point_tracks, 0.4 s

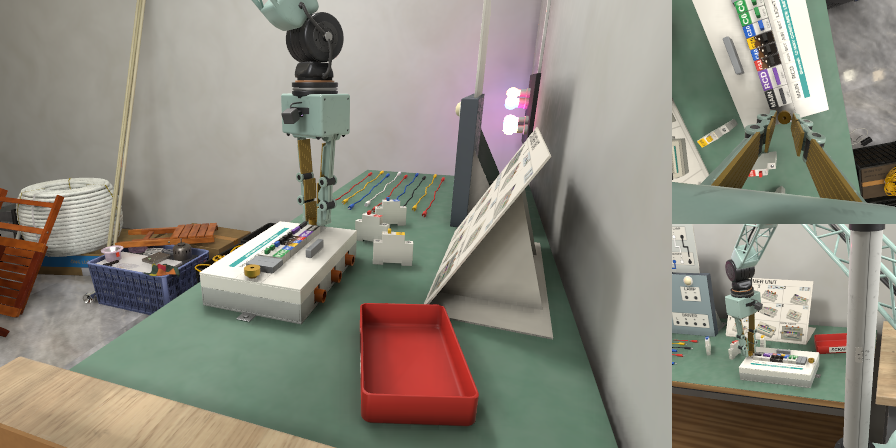R -41 -26 905, 0 95 31, -72 -22 66, 31. Base. Camera 1202, 0 -95 -31
0: (314.9, 154.2, 0.868)
1: (324.1, 213.1, 0.888)
2: (307.6, 208.4, 0.922)
base: (0.000, 0.000, 0.000)

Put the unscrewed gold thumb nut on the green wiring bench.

0: (314.8, 154.4, 0.868)
1: (318.9, 211.8, 0.898)
2: (312.3, 209.9, 0.912)
